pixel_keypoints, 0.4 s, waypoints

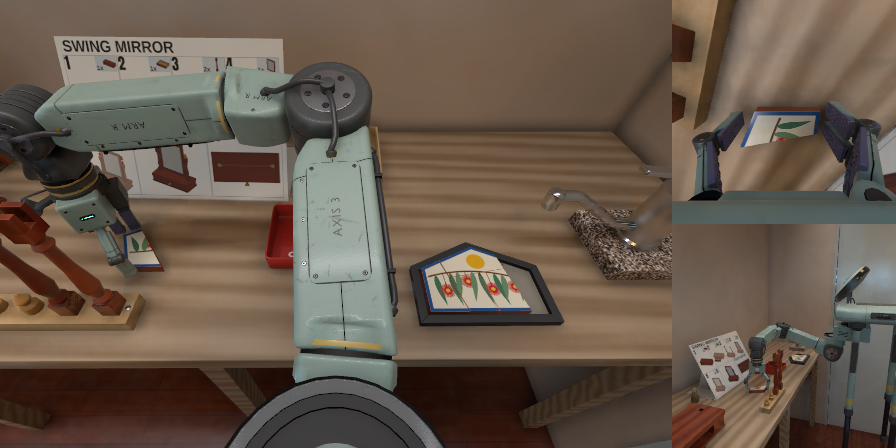R -369 42 565, 0 66 75, -44 -67 59, 98. Base. Head 0 49. Camera 476, 0 -66 -75

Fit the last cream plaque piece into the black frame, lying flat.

R254463505294557532292515479 B500500500
